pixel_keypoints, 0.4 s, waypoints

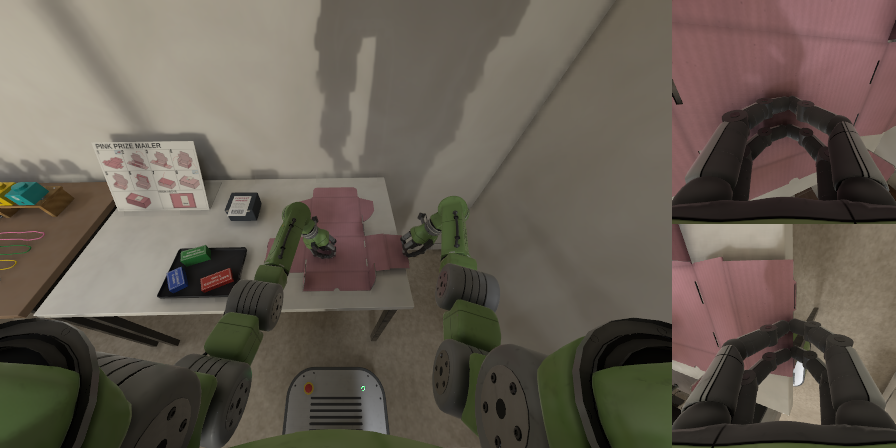R 274 102 880, -36 57 74, 93 22 29, 0, tips 18 -1 144, 18 13 148, -18 14 148, -18 1 144. L -29 113 894, 39 56 73, 92 -25 -29, 0, tips 18 8 146, 18 0 143, -18 -2 142, -18 7 144. Base. Head 0 52. Camera 786, 0 -62 -79

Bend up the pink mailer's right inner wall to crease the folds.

R583504467561529468565531469t500501501i500487496m500490497r500499501 L479523514494545513490546512t501477488i500525485m500524487r500468482 B500500500
